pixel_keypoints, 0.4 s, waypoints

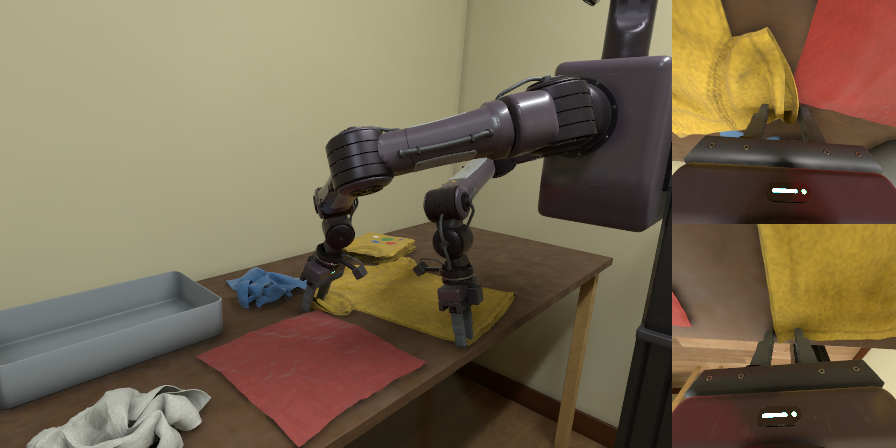R 271 238 927, 15 98 12, 60 -18 78, 30. L -56 192 1082, -29 86 42, -60 18 -78, 43. Base. Camera 1271, 2 -97 -25

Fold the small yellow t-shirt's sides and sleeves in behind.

R620587500622676500631662500 L490555500468621500484608500 B500500500
